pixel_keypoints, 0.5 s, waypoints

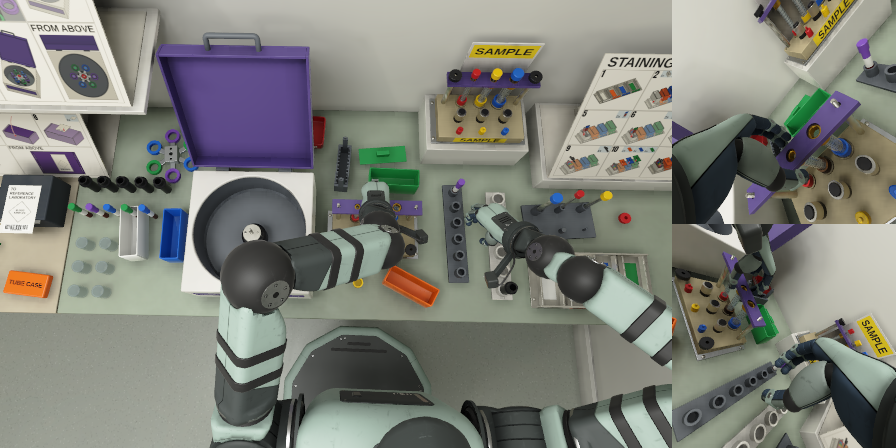R 287 13 880, -1 24 97, -40 -89 22, 32, tips 12 17 105, 20 61 105, 6 61 106, -8 34 55. L 90 -39 945, 1 25 97, -2 97 -25, 43, tips 12 -12 105, 20 -67 105, 5 -67 105, -8 -34 55. Base. Camera 1036, 0 -25 -97

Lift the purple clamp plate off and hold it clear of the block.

Rt500500499i500500500m500500500r500500500 L545445500540489502540456499t500495500i500506500m500507500r500500500
